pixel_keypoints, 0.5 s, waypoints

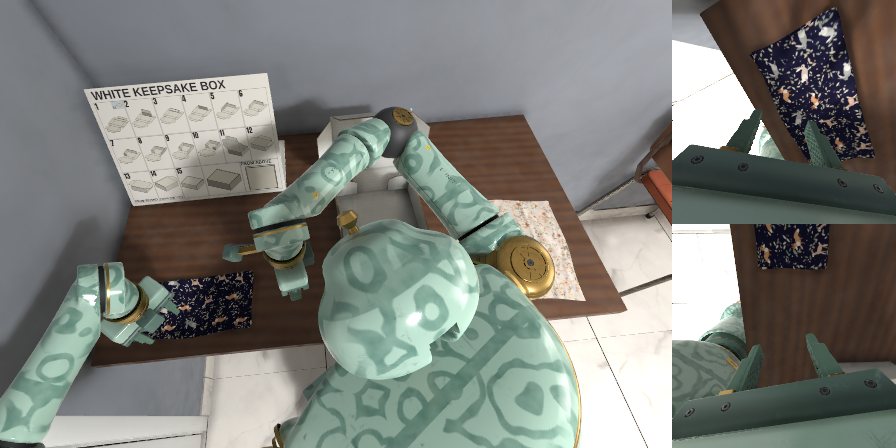R -88 108 660, -3 51 86, -31 -82 47, 59. L -359 204 685, -2 51 86, 53 -72 44, 59. Base. Camera 764, -2 -50 -87

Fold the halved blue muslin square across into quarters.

R483494519493562520480517514 L303605521349615510317649527 B500500500
